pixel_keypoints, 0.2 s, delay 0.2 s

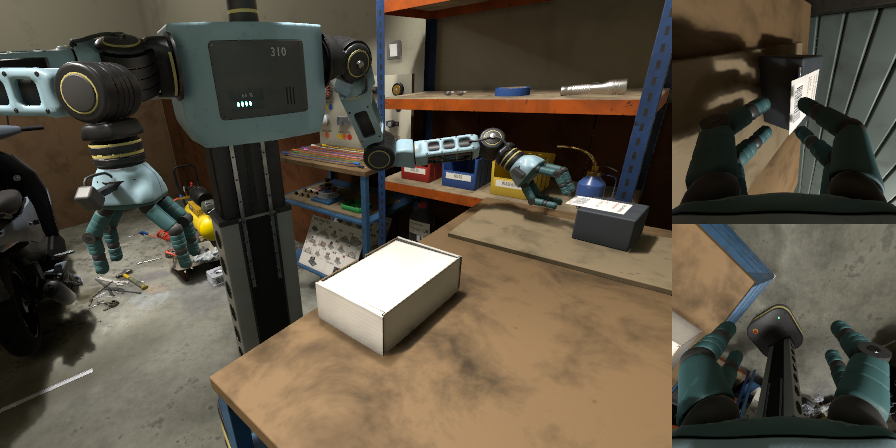R -268 45 516, 6 92 38, -100 7 0, 98, tips 19 -58 131, 19 57 131, -19 57 132, -19 -58 131. L 560 -70 899, 61 68 -41, 28 -67 -68, 27, tips 19 22 131, 19 -22 131, -19 -22 131, -19 22 131. Base. Camera 1257, -6 -92 -39

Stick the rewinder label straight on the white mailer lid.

R289424499353542499274550499t500500500i500500500m500500499r500501501 L695417476745449471728474478t500500500i500500500m500500500r500500500 B500500500
